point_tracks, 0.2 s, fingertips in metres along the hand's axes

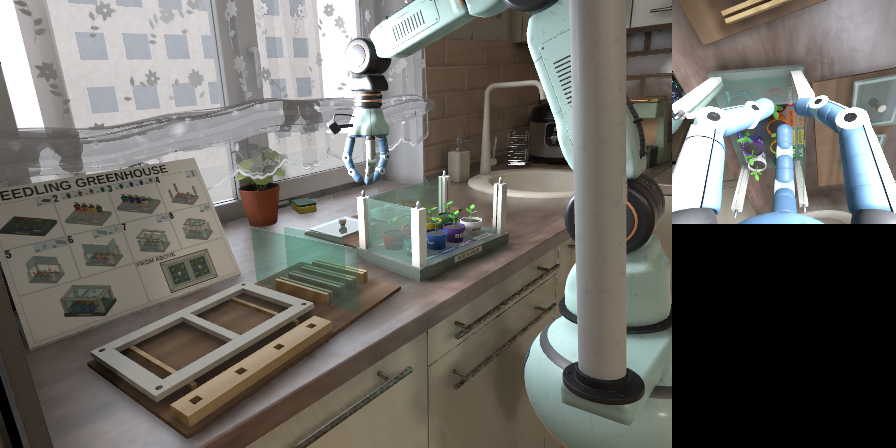R 71 -106 1010, 1 95 30, -7 -30 95, 24, tips 0 -20 146, 18 10 147, -17 10 146. Base. Camera 397, -7 -96 -28
0: (367.1, 120.5, 0.975)
1: (368.1, 177.5, 0.989)
2: (365.4, 173.6, 1.031)
3 thumb: (0.000, -0.020, 0.146)
4 index: (0.018, 0.010, 0.147)
5 middle: (-0.017, 0.010, 0.146)
base: (0.000, 0.000, 0.000)

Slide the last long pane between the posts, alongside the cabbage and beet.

0: (352.4, 126.2, 0.943)
1: (352.7, 185.1, 0.956)
2: (353.8, 180.8, 0.999)
4 index: (0.018, 0.010, 0.146)
5 middle: (-0.017, 0.011, 0.146)
